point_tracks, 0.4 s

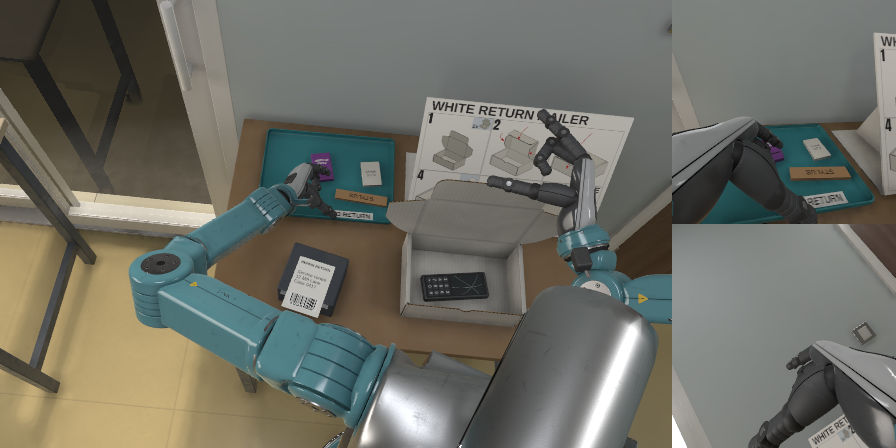R 254 -103 811, -77 -56 31, 61 -78 10, 72, tips 15 -12 123, 15 105 124, 6 44 75. L -15 -69 1284, 63 27 72, 12 89 -44, 62, tips 15 6 124, 15 -99 125, 6 -43 74. Base. Camera 1997, 6 -45 -89
0: (599.1, 195.8, 0.774)
1: (500.3, 174.0, 0.806)
2: (539.2, 122.4, 0.816)
3: (0.015, -0.012, 0.123)
4: (0.015, 0.105, 0.124)
5: (0.006, 0.044, 0.075)
10: (289.9, 172.6, 1.197)
11: (330.2, 207.6, 1.266)
12: (325.7, 175.1, 1.302)
13: (0.015, 0.006, 0.124)
14: (0.015, -0.099, 0.125)
15: (0.006, -0.043, 0.074)
base: (0.000, 0.000, 0.000)

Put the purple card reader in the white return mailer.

0: (599.4, 196.1, 0.773)
1: (500.6, 174.2, 0.806)
2: (539.3, 122.8, 0.815)
4: (0.015, 0.106, 0.124)
10: (283.5, 161.6, 1.216)
11: (323.9, 196.1, 1.285)
12: (319.2, 164.4, 1.321)
15: (0.006, -0.044, 0.074)
